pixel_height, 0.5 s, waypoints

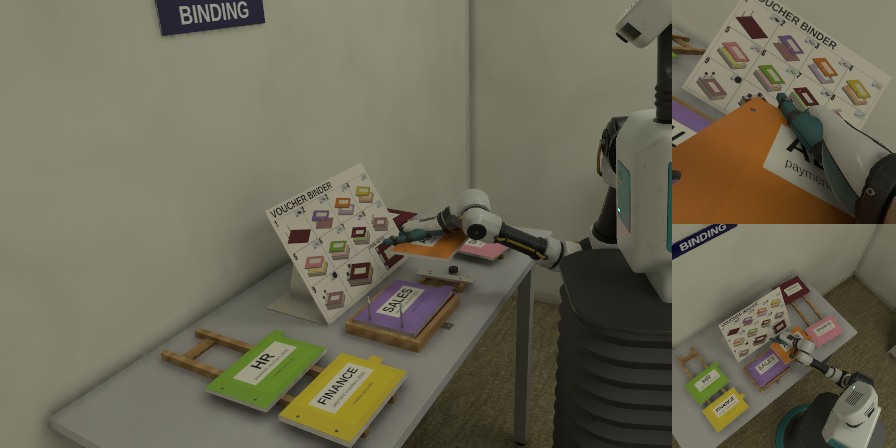R 118 626 1332, -40 92 0, -82 -36 44, 0, tips 64 97 78, 22 46 65, 5 46 62, -13 46 58, -30 48 59. Base. Camera 696, -3 36 93, 100 9 0

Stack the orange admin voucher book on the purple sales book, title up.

R403259070500500499500t500499501i500501497m500501496r500501497l500500498 B547622500
